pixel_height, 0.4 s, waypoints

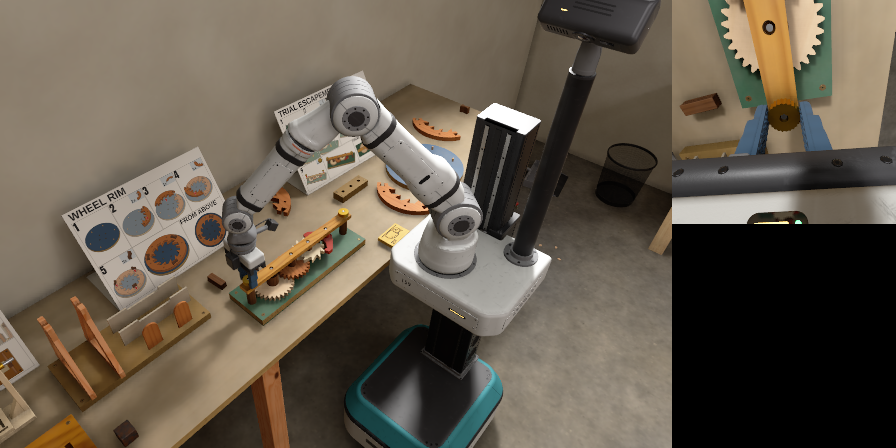R -227 1024 913, 0 100 0, 69 0 -72, 31. Base. Camera 1113, 0 67 74, 100 0 0

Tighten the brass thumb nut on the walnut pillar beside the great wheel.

R248278089500604500489 B500500500
